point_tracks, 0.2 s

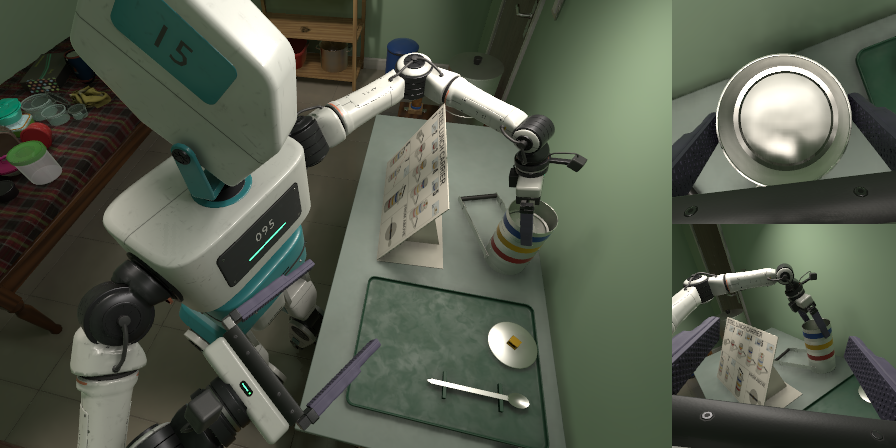R 1 115 488, 72 -52 46, 65 75 -15, 128. L 492 -9 896, 33 68 65, -43 72 -54, 128. Base. Camera 1732, -3 -61 -79
0: (265.7, 368.6, 0.433)
1: (302.0, 265.4, 0.500)
2: (371.3, 349.6, 0.477)
10: (530.3, 183.8, 0.818)
11: (525.1, 241.5, 0.856)
12: (532.9, 199.5, 0.936)
base: (0.000, 0.000, 0.000)

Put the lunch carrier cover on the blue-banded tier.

0: (265.6, 368.6, 0.433)
1: (301.9, 265.4, 0.499)
2: (371.2, 349.6, 0.477)
10: (533.3, 178.7, 0.805)
11: (527.9, 237.7, 0.843)
12: (535.6, 195.4, 0.923)
